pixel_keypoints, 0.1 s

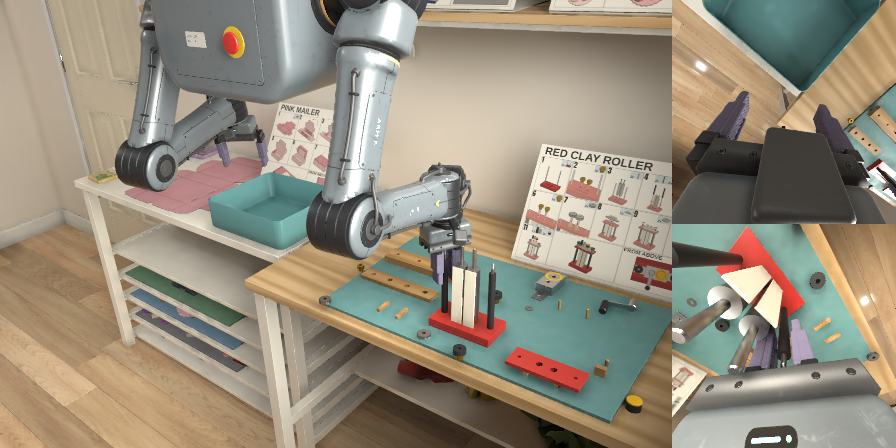R 229 107 1286, 7 90 43, -94 20 -28, 23. L -236 -166 1595, 13 76 64, 98 1 -21, 94. Base. Camera 783, -7 -90 -43

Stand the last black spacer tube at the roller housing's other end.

R607498500617570501597578499 L398344500 B500500500
